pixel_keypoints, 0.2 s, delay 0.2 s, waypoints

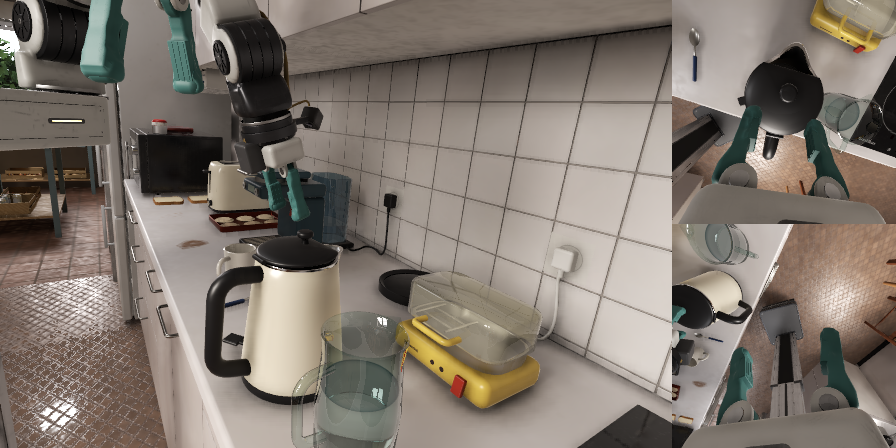R -133 -110 276, -7 96 26, -24 24 -94, 72. L -66 -27 525, 17 88 44, 61 26 -75, 46. Camera 388, 7 -96 -26

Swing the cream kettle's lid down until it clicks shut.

R307077496 L454393576485519570460502565
